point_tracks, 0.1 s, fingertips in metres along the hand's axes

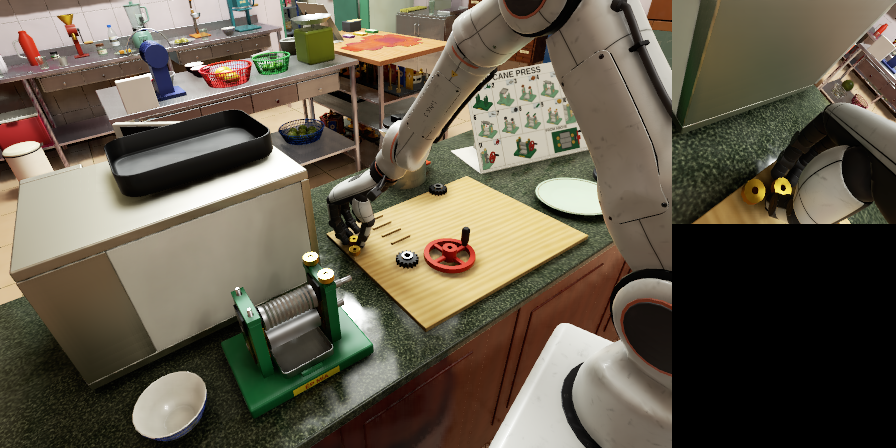R 42 35 1000, 9 82 56, -83 -25 50, 18, tips 21 46 176, 30 84 178, 5 87 178, -18 80 173, -40 82 155. Base. Camera 626, -9 -82 -56
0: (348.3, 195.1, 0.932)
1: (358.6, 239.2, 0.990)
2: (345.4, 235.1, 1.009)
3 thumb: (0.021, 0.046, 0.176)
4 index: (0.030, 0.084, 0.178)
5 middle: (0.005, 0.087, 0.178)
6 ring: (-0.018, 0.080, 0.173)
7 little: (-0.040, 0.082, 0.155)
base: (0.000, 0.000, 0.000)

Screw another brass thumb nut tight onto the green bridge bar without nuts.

0: (348.0, 189.5, 0.925)
1: (355.6, 233.5, 0.986)
2: (347.7, 231.1, 0.998)
3 thumb: (0.022, 0.053, 0.175)
4 index: (0.029, 0.080, 0.177)
5 middle: (0.005, 0.084, 0.177)
7 little: (-0.039, 0.083, 0.155)
base: (0.000, 0.000, 0.001)
